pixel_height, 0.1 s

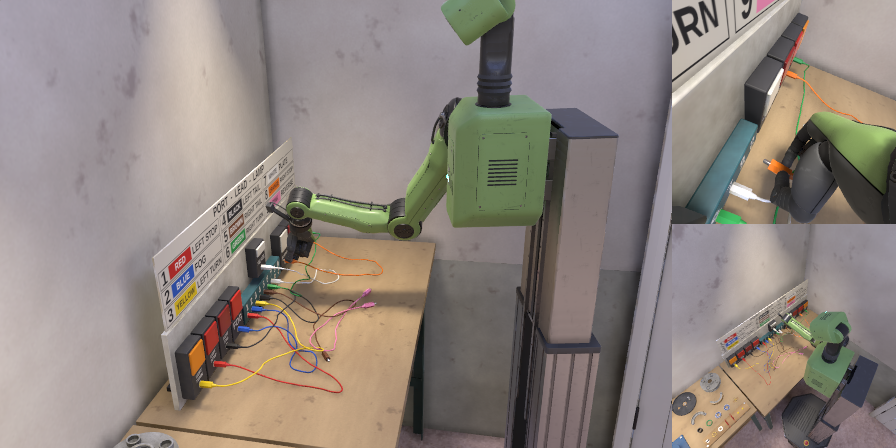R -162 782 1586, -29 93 -21, 29 29 91, 1, tips 19 34 107, 18 56 109, 7 45 63, -10 43 55. Base. Camera 877, -2 39 92, 100 4 0

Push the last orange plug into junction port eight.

R289273060498500502499t502522485i505479485m500500501r500500500 B500500500
